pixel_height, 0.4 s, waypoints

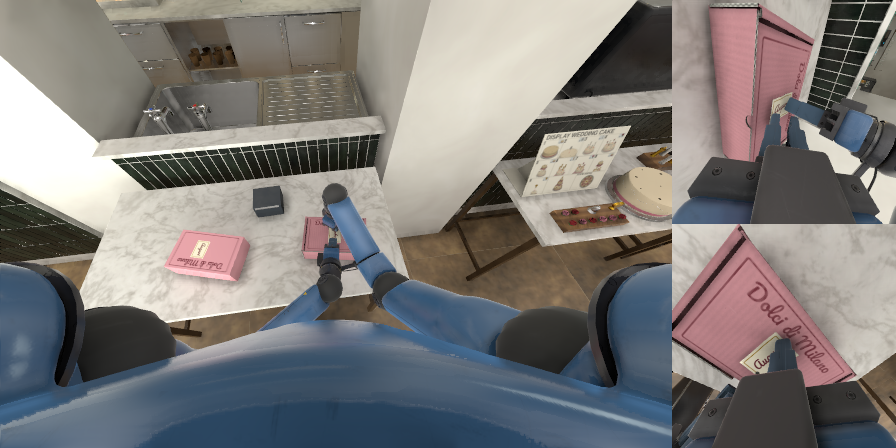R -3 774 428, 0 100 5, 53 -5 85, 0. L -11 744 343, 3 53 85, 2 -85 53, 13. Base. Head 0 60. Camera 866, 0 87 50, 100 0 0

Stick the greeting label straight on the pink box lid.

R334230096500500500501 L309244139500500500540 B500500500 E499500
